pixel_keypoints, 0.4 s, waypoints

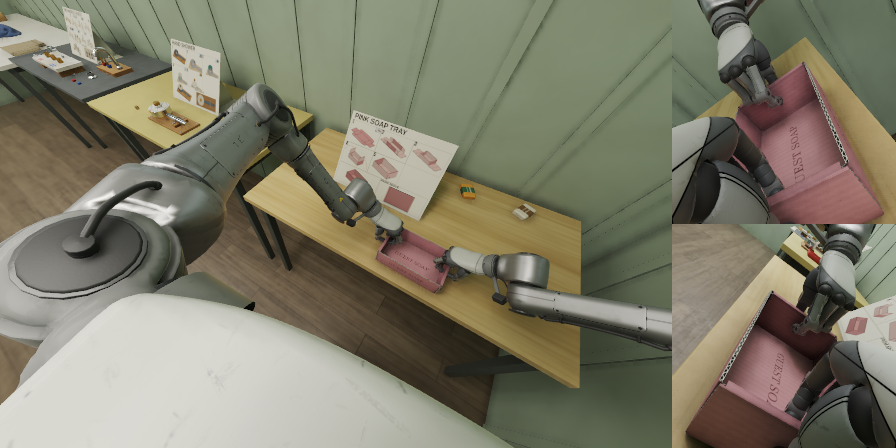R 352 158 741, -10 50 86, -74 -62 28, 3, tips 17 34 122, 20 58 122, 7 49 64, -11 46 61. L 188 67 806, 14 61 78, -91 -23 34, 3, tips 17 -34 122, 20 -57 121, 7 -50 66, -11 -47 60. Base. Camera 1524, 0 -59 -81

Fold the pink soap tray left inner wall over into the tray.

R626551501610577498601566503t498491500i497518502m500497508r500499506 L552495508546525507555528503t500501500i500499500m500500501r500500501 B500500500
